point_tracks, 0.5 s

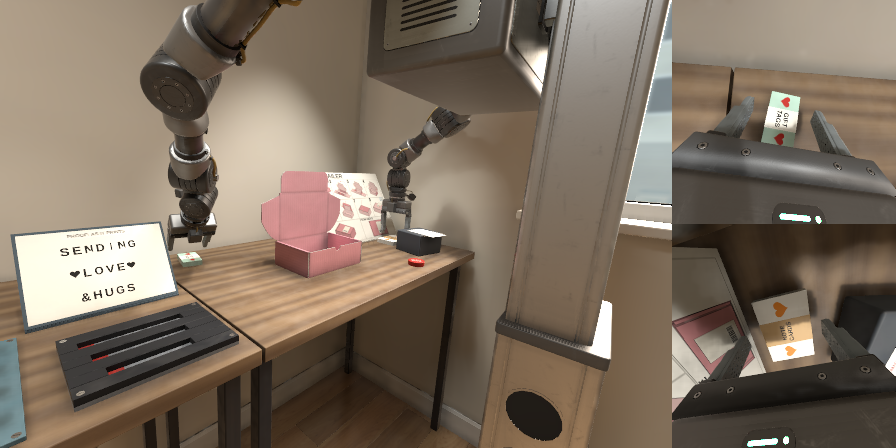R 238 24 1268, -5 98 19, 72 16 -67, 99. L -424 58 892, -46 57 68, 80 -7 59, 80. Base. Camera 299, 5 -98 -19
0: (396.0, 199.5, 1.246)
1: (381.5, 226.3, 1.308)
2: (406.3, 231.4, 1.228)
10: (193.1, 218.9, 0.810)
11: (205.4, 241.3, 0.922)
12: (167.5, 245.0, 0.862)
base: (0.000, 0.000, 0.000)

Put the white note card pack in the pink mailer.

0: (396.1, 205.7, 1.250)
1: (381.7, 232.2, 1.312)
2: (406.4, 237.7, 1.232)
10: (193.1, 219.1, 0.810)
11: (205.4, 241.5, 0.922)
12: (167.5, 245.1, 0.863)
